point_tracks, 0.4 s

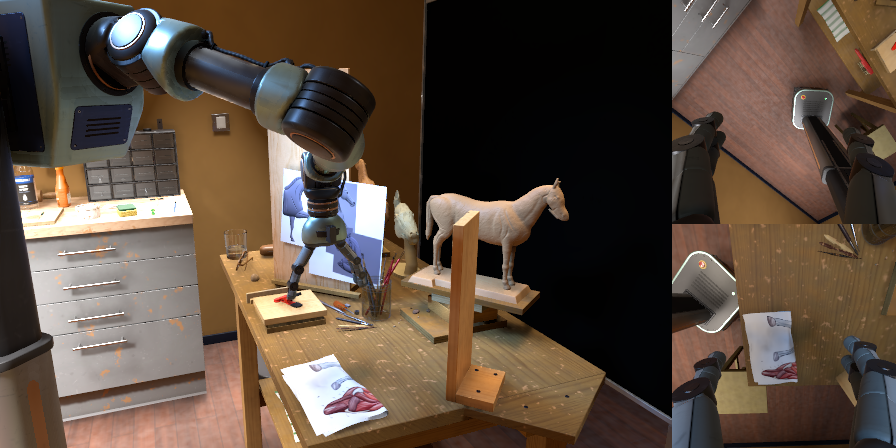R -19 123 1045, 4 96 27, 92 -14 37, 126, tips 0 -74 145, 12 73 146, -12 73 146. L -685 -264 1267, 1 97 25, 90 10 -42, 126, tips 0 75 145, 12 -74 147, -12 -74 147. Camera 1353, -1 -97 -25
0: (322.9, 226.7, 1.012)
1: (291.0, 291.0, 1.018)
2: (358.5, 277.6, 1.071)
3: (0.000, -0.074, 0.145)
4: (0.012, 0.073, 0.146)
5: (-0.012, 0.073, 0.146)
10: (45.9, 62.7, 1.236)
11: (74.3, 114.6, 1.236)
12: (33.5, 114.0, 1.297)
13: (0.000, 0.075, 0.145)
14: (0.012, -0.074, 0.147)
15: (-0.012, -0.074, 0.147)

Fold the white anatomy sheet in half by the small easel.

done
